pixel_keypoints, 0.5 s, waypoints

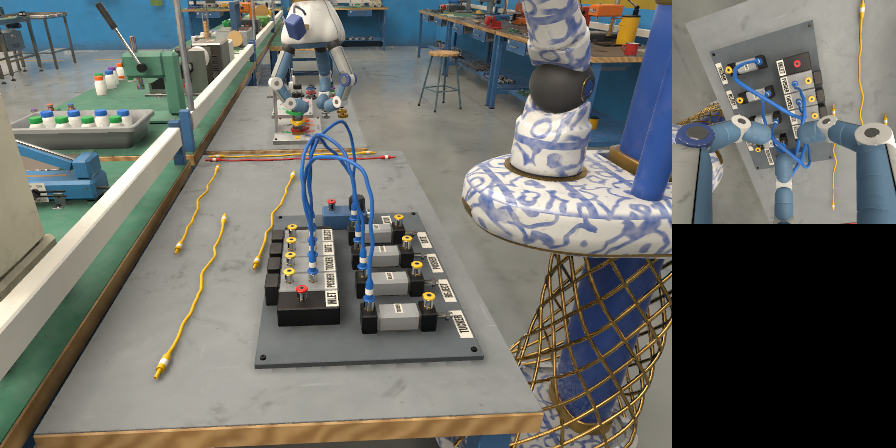R -26 -169 725, 6 94 35, -75 -19 64, 29, tips 0 -23 132, 20 11 132, -20 11 132. Base. Camera 1309, -1 -89 -45

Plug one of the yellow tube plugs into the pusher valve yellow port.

R410287616418401572412401587t500500500i500500500m500500500 B500500500
